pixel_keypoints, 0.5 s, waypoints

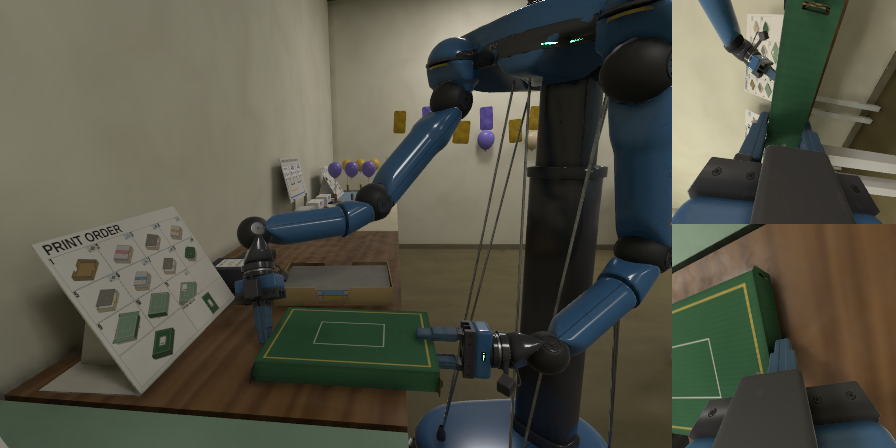R -145 232 763, 16 95 -28, -95 23 21, 0. L 168 238 724, -99 0 16, 3 98 19, 43. Base. Camera 395, -4 -98 -19

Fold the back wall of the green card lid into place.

R430583498442668497432671498 L647686499583700499583661501 B500500500
